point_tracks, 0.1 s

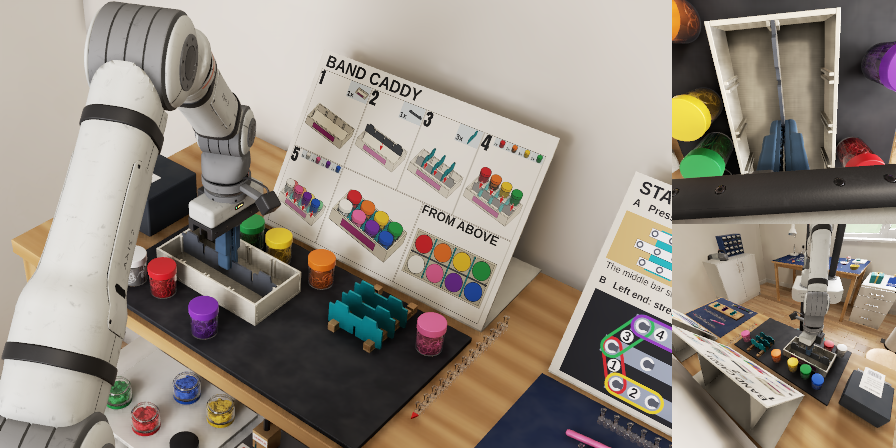R -162 51 1461, -5 81 58, -62 43 -66, 2. Camera 954, 5 -81 -58
0: (225.8, 190.7, 1.391)
1: (232.1, 253.9, 1.468)
2: (221.8, 260.7, 1.453)

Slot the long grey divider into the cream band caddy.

0: (225.8, 193.9, 1.394)
1: (235.3, 254.6, 1.476)
2: (218.6, 265.7, 1.452)
